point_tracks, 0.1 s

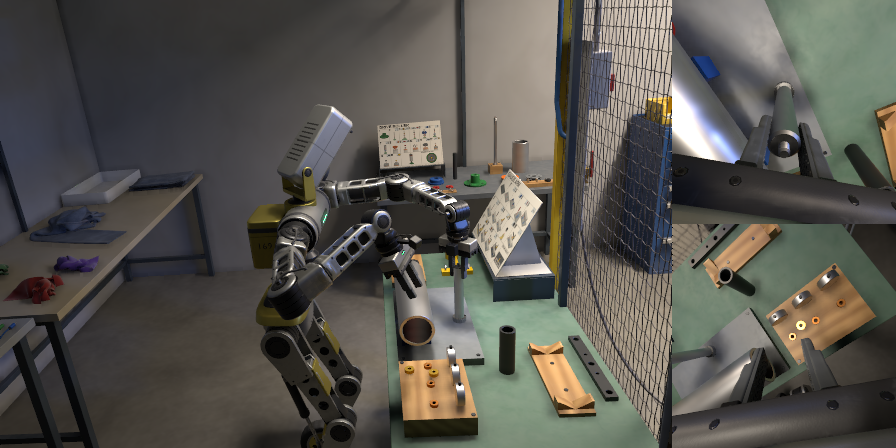R 204 167 1433, 50 83 26, -41 49 -77, 40. L 389 156 1752, 10 93 35, 74 17 -65, 30. Base. Camera 1775, -10 -93 -35
0: (391.8, 249.6, 1.402)
1: (416.9, 280.8, 1.456)
2: (409.9, 294.1, 1.410)
10: (456.7, 237.3, 1.710)
11: (464.4, 273.9, 1.736)
12: (450.6, 270.3, 1.769)
base: (0.000, 0.000, 0.000)

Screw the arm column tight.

0: (391.7, 249.6, 1.402)
1: (416.8, 280.8, 1.456)
2: (409.8, 294.1, 1.410)
10: (456.7, 237.1, 1.711)
11: (460.6, 274.1, 1.737)
12: (454.3, 269.7, 1.770)
